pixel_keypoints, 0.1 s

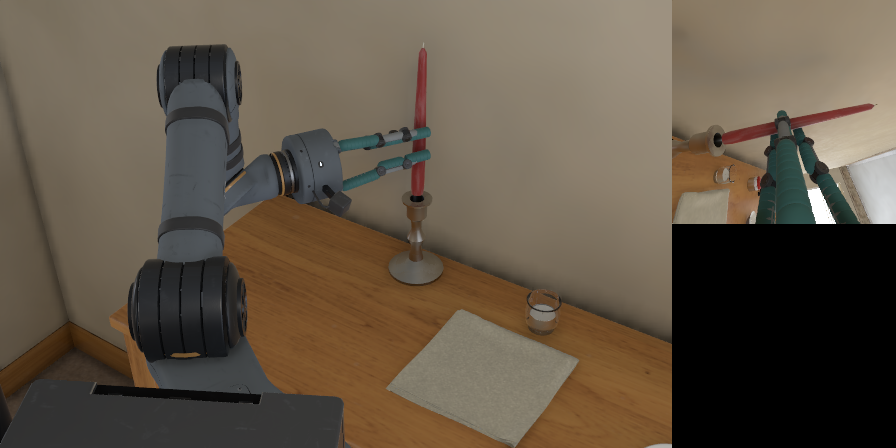R 122 -123 1401, 93 -23 27, -22 -97 -8, 28. Base. Camera 964, -4 -81 -58

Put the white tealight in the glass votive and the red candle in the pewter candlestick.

R506406502583397502578364502 B500500500
